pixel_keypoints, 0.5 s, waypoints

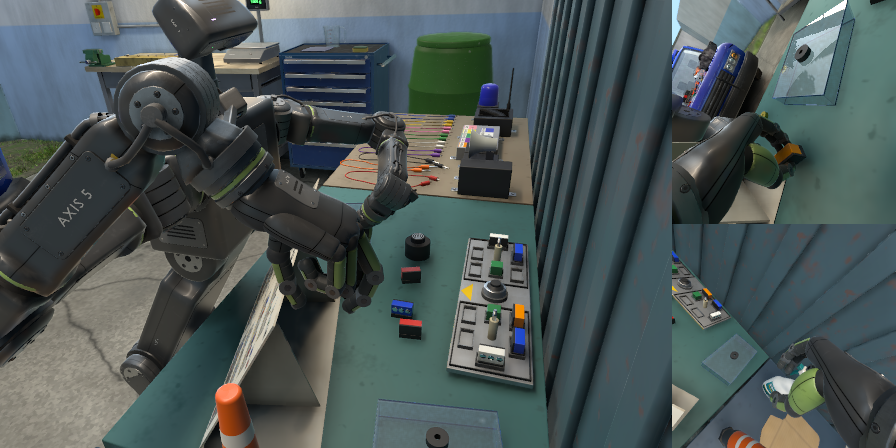R -12 70 456, 5 88 47, 100 -2 -7, 35, tips 15 22 124, 24 72 125, 7 72 125, -10 40 66, -22 39 60. L 40 78 1144, -10 93 34, 69 31 -65, 17, tips 15 -31 124, 23 -63 125, 6 -63 125, -10 -41 58, -21 -40 53. Base. Camera 660, -5 -88 -48

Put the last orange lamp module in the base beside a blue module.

R478437500458605500517604500t500499500i500500500m500500500r500500500l500500500 L541465485545538488535537471t501482494i499509497m499509496r500499498l500498498 B500500500
